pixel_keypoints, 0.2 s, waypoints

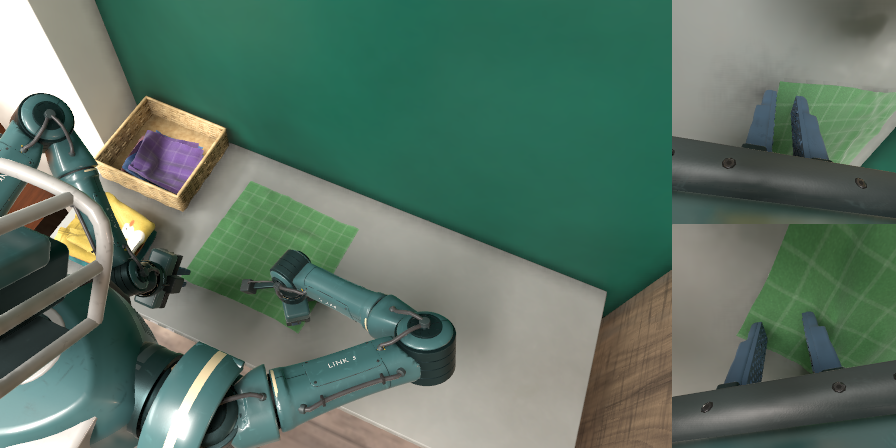R -90 185 1170, -5 48 87, -23 -86 46, 35. L -331 115 1182, 21 7 98, 34 -94 0, 16. Base. Camera 1911, 5 -48 -88

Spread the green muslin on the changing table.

R456598500461650499455610501 L315585496348568497340597497
